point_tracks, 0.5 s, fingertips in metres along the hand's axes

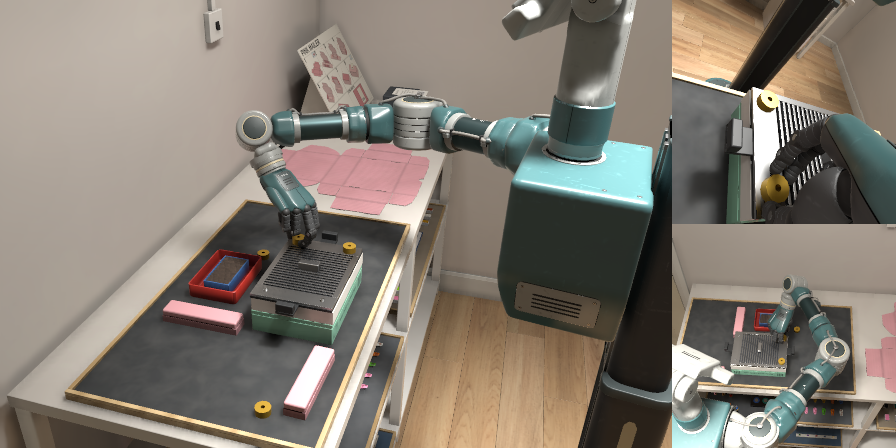R -74 24 1278, -1 88 48, 72 34 -61, 23, tips 15 27 124, 24 65 125, 6 64 125, -10 40 66, -22 39 59. Base. Camera 743, 2 -88 -48
0: (296.4, 180.0, 1.221)
1: (290.2, 231.6, 1.291)
2: (305.0, 239.2, 1.265)
3 thumb: (0.015, 0.027, 0.124)
4 index: (0.024, 0.065, 0.125)
5 middle: (0.006, 0.064, 0.125)
6 ring: (-0.010, 0.040, 0.066)
7 little: (-0.022, 0.039, 0.059)
base: (0.000, 0.000, 0.000)

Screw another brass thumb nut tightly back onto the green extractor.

0: (296.8, 179.6, 1.221)
1: (295.6, 231.8, 1.289)
2: (300.0, 237.6, 1.269)
3 thumb: (0.016, 0.041, 0.121)
4 index: (0.022, 0.057, 0.124)
5 middle: (0.006, 0.058, 0.124)
6 ring: (-0.010, 0.040, 0.063)
7 little: (-0.021, 0.039, 0.056)
base: (0.000, 0.000, -0.001)
